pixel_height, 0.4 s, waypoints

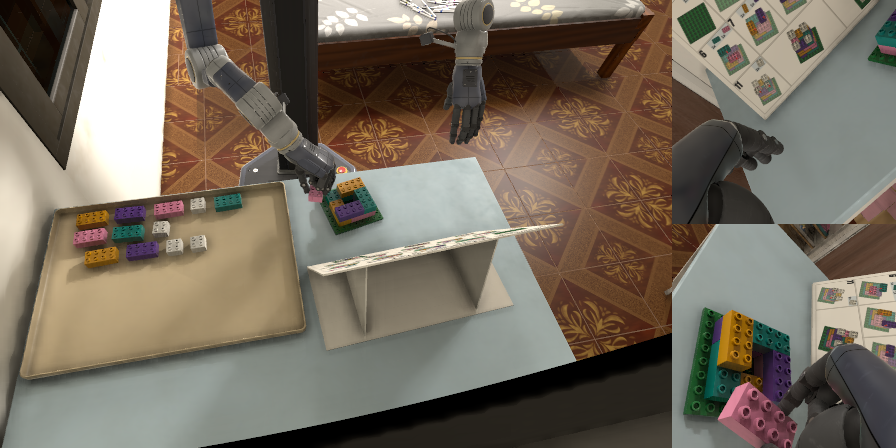R -18 744 580, -2 98 -21, 100 1 -7, 14, tips 15 26 124, 15 66 125, 6 45 62, -10 42 56, -22 41 51. L 311 704 768, 0 100 0, -3 0 100, 96, tips 15 12 123, 21 -106 124, 4 -106 125, -12 -107 122, -28 -104 102. Base. Camera 836, 3 84 55, 100 -4 0

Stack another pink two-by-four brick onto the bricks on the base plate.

R332186092501464499486t503532487i506467485m500500500r500500500l500500500 L450121132500500500500t500500500i500500500m500500500r500500500 B500500500
